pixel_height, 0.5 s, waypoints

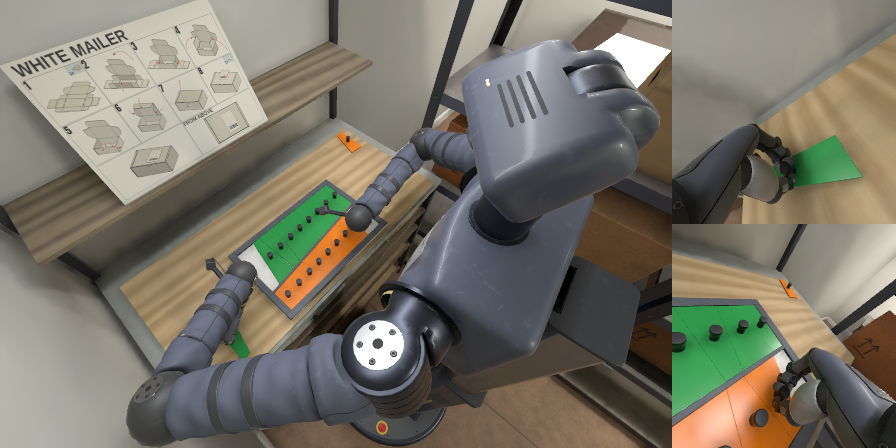R 71 851 577, -4 100 3, 24 -2 97, 6, tips 15 34 124, 24 54 125, 6 57 125, -10 43 56, -22 42 51. L -288 857 223, 1 100 0, 58 0 81, 7, tips 15 -33 124, 24 -56 125, 6 -54 125, -10 -41 64, -22 -40 58. Base. Camera 889, 1 83 56, 100 -1 0

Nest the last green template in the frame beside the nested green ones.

R353223039500500500502t500498500i500502500m500502500r500500500l501499501 L225327056500500500493t501491498i499505499m499504499r500500496l501500496 B500500500
